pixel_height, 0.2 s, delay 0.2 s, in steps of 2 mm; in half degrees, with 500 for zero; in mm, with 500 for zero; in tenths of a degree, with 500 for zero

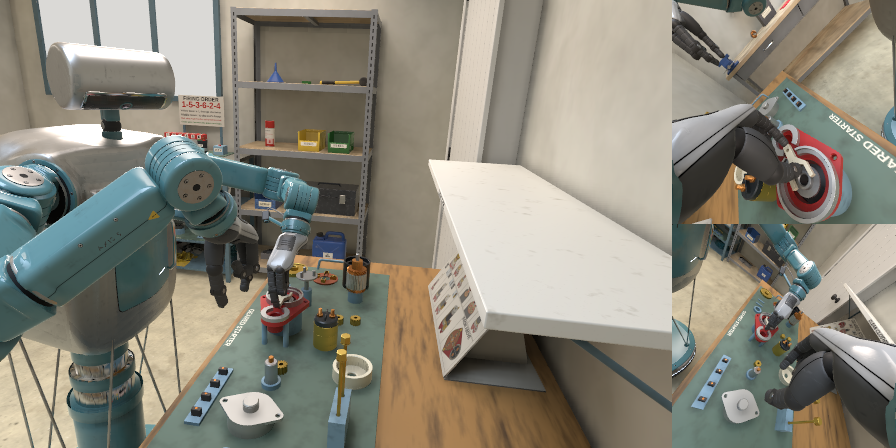R -140 289 576, -1 100 0, 41 0 91, 23, tips 15 20 125, 15 73 125, 6 43 74. L -103 427 831, 0 100 0, 19 0 98, 18, tips 15 -24 124, 15 -71 125, 6 -44 70. Base. Camera 1327, 1 30 96, 100 -4 0

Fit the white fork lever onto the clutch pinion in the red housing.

R233289519t500500500i500500500m500501500 L279297448500500500485t500496499i500504499m500500501 B500500500
